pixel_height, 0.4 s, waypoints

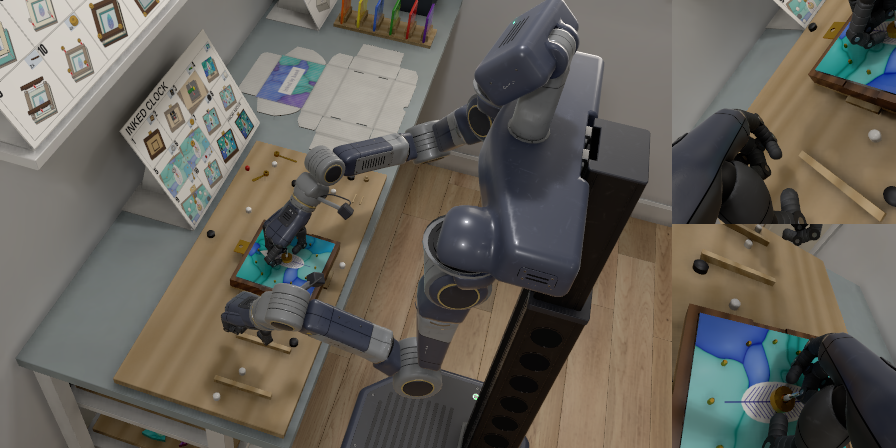R -33 1275 1047, 0 100 0, -74 0 -67, 19, tips 17 23 106, 17 71 108, 6 43 74, -10 40 65, -21 39 60. L -92 1235 826, 0 100 0, 73 0 -69, 19, tips 17 -23 106, 17 -71 107, 6 -43 74, -10 -40 66, -22 -39 60. Base. Camera 1330, 5 74 67, 100 -6 0

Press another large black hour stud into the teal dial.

R286258056500500500501t500500500i500500500m500500500r500500500l500500500 L275329080500511500494t500498500i500504500m500500500r500500500l501499500 B500500500
